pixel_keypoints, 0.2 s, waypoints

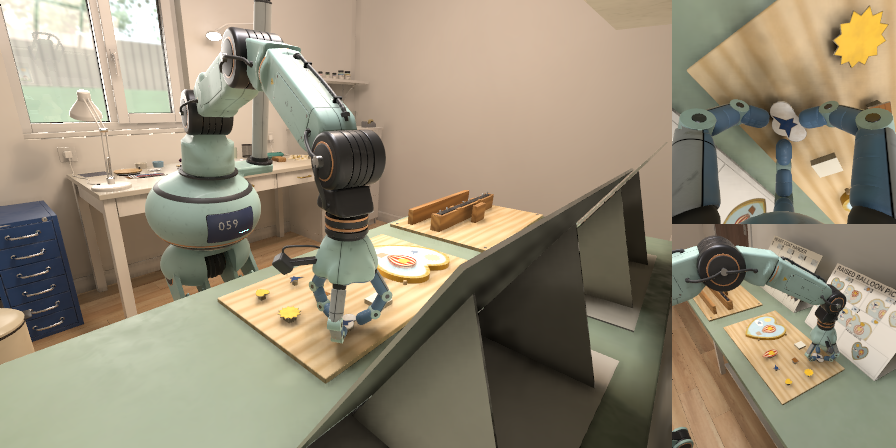R 14 154 536, -1 95 33, 25 -31 92, 34, tips 0 -25 132, 22 13 132, -22 12 132. Base. Camera 335, 1 -95 -32

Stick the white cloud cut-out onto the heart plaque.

R509541499505663506512636493t500503500i496498500m505497500 B499500500
